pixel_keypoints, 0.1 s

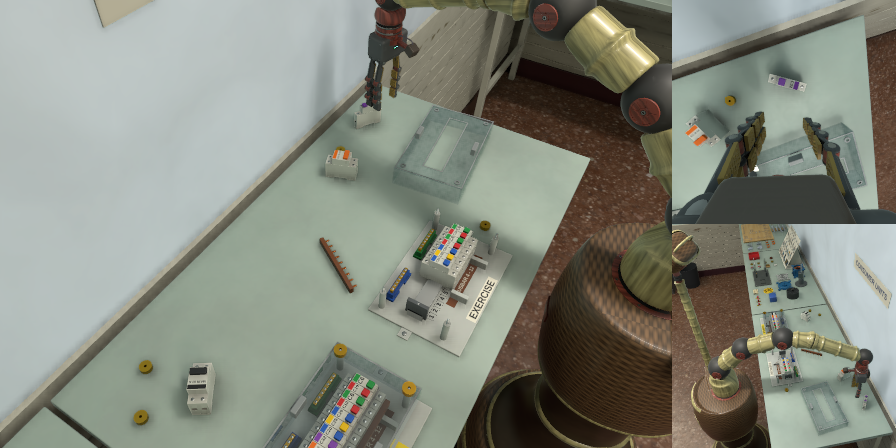R 125 -338 1442, 0 68 74, 72 -51 47, 62. Base. Camera 975, 0 -67 -74

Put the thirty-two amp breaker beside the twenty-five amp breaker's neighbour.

R541238517526305520551291513 B500500500
